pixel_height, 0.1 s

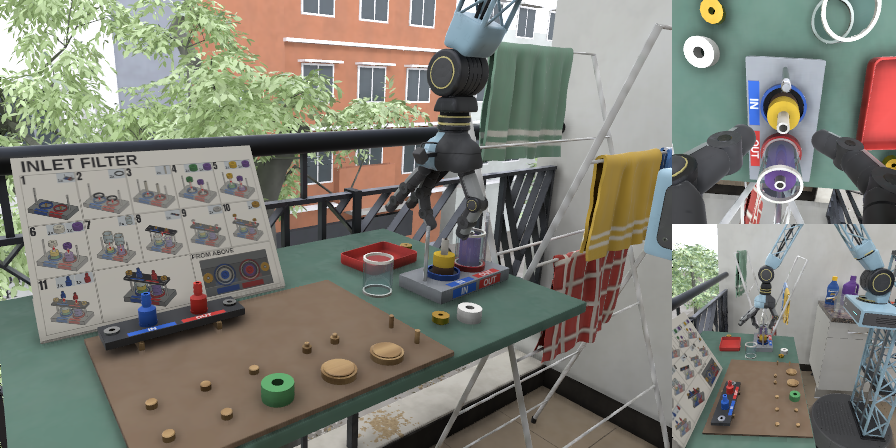R 218 251 923, 0 100 0, -61 0 79, 52, tips 0 -39 176, 30 125 157, 0 37 178, -30 124 157. Base. Camera 386, 0 27 96, 100 -2 0

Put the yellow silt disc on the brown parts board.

R445236107500500500499i500500500m500500500r500500500 B500500500
